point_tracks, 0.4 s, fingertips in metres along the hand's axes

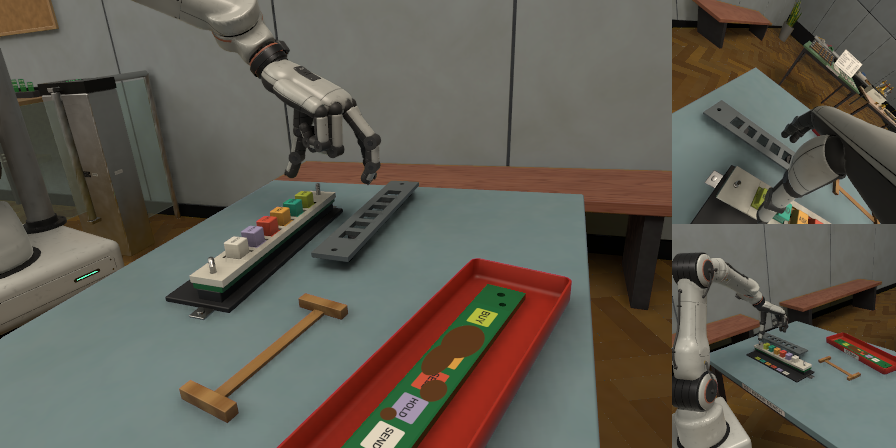R -11 -96 847, 9 92 37, 91 8 -40, 128, tips 21 -10 176, 34 138 179, 9 140 178, -14 57 94, -30 56 85. Base. Camera 1182, -9 -92 -37
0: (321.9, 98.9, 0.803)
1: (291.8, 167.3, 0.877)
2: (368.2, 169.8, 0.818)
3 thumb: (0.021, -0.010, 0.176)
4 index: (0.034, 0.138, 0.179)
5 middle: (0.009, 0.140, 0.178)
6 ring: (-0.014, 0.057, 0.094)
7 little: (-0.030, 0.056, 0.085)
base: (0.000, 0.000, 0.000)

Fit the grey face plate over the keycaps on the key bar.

0: (357.7, 94.6, 0.791)
1: (330.9, 164.4, 0.861)
2: (396.2, 166.5, 0.811)
3 thumb: (0.021, 0.000, 0.177)
4 index: (0.033, 0.122, 0.178)
5 middle: (0.009, 0.122, 0.178)
